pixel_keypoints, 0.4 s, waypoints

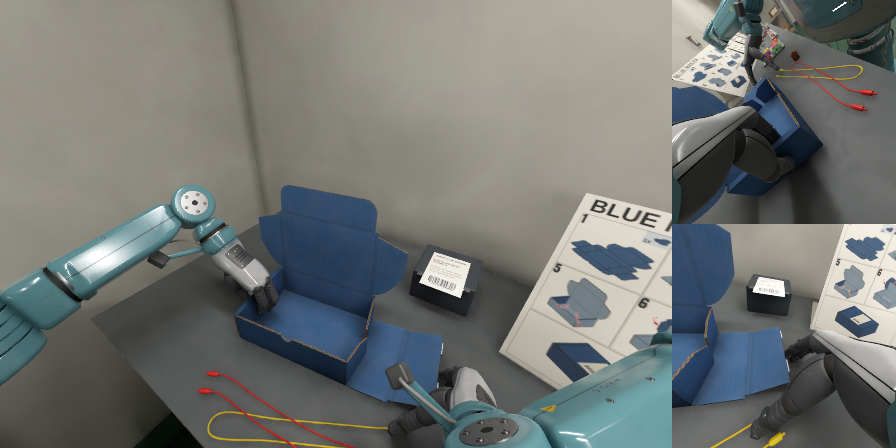R 126 253 383, -35 58 74, 81 -22 55, 96, tips 15 -13 123, 21 106 124, 4 106 125. L -157 164 523, 2 84 54, -92 -20 34, 3, tips 12 -38 123, 17 -56 123, 3 -57 124. Base. Head 8 31. Camera 1244, 0 -86 -52

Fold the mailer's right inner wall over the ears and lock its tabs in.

R621732515537787522591716513t500500500i500500501m500499500 L409565525416631517423635521t508471486i503518492m501510497 B500500500
